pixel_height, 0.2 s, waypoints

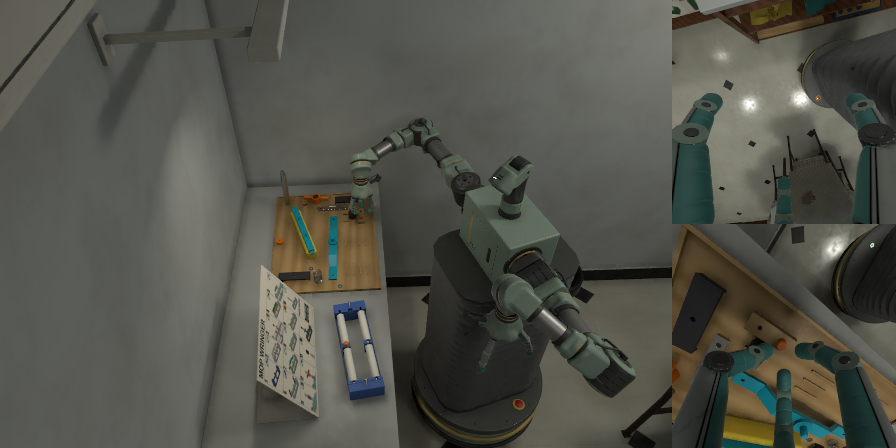R 18 1548 1622, 0 100 0, 14 0 -99, 30, tips 0 -23 146, 20 12 147, -20 11 146. L 360 1294 799, 0 100 0, -31 0 95, 142, tips 0 82 147, 71 -41 147, -71 -41 147. Base. Camera 1624, -4 71 71, 100 6 0

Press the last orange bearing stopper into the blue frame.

R360212054500501500501t500500500i499499500m500500500 L496346330500500500500 B500500500
